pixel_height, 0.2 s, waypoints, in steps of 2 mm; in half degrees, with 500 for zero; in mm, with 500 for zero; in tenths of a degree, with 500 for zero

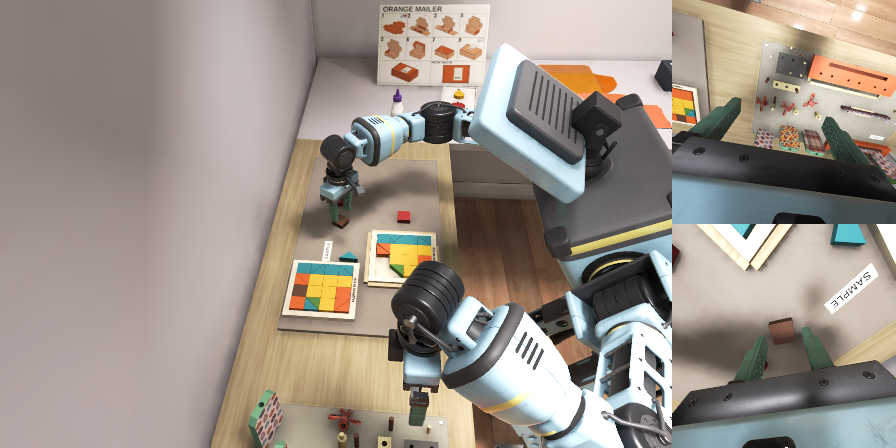R -28 966 1019, 0 100 0, -63 0 -78, 47. L 91 707 368, 0 100 0, -11 0 -99, 110. Base. Camera 1831, -3 70 71, 100 4 0

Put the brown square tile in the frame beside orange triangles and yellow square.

R339213426500501500500 B500500500
